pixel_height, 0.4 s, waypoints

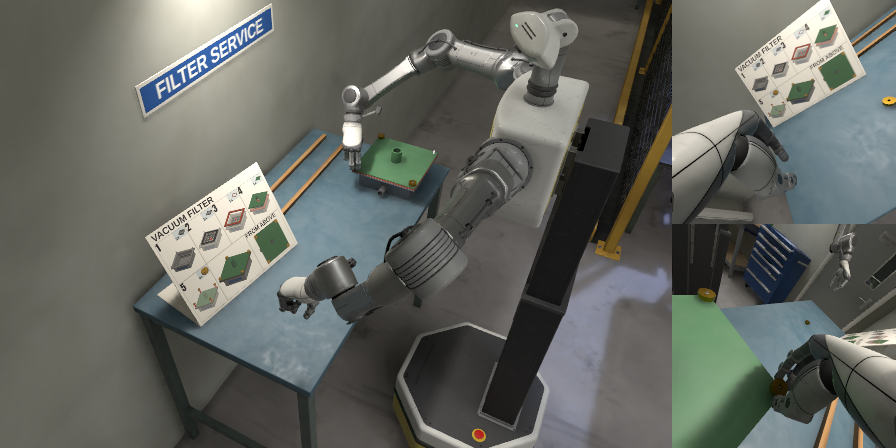R 71 1149 1564, 1 100 1, -11 1 -99, 17, tips 16 34 134, 27 70 135, 6 64 134, -12 47 60. L -87 1076 846, 1 100 0, 88 0 -47, 9, tips 16 -33 134, 16 -69 135, 7 -47 80, -11 -44 71. Base. Camera 1250, 0 68 74, 100 0 0

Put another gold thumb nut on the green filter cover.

R355163100499608501486t498525490i496483494m500492496r500499500 L299310173500500500499t500500500i500499500m500500500r500499500 B500500500
